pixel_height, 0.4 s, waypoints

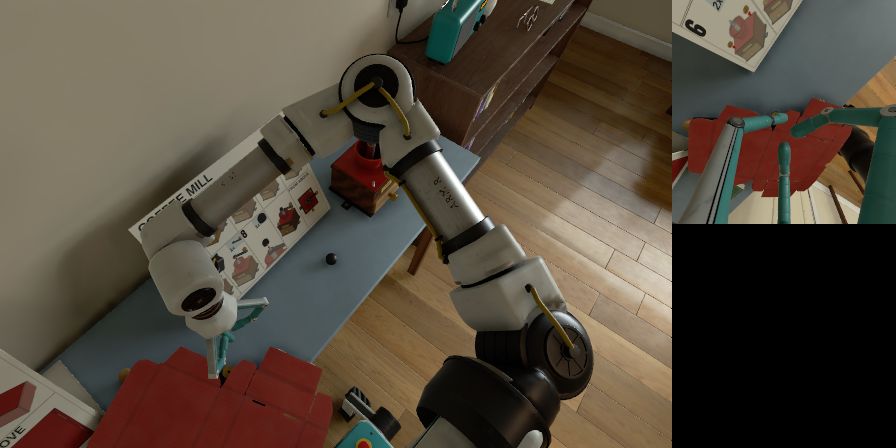R -184 799 226, 1 100 1, 87 0 -50, 8, tips 0 0 200, 13 8 146, -13 8 145. Base. Camera 919, 2 85 53, 100 -3 0

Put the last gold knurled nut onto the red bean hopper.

R222364063500506501501t500500500i500500500m500500500 B500500500
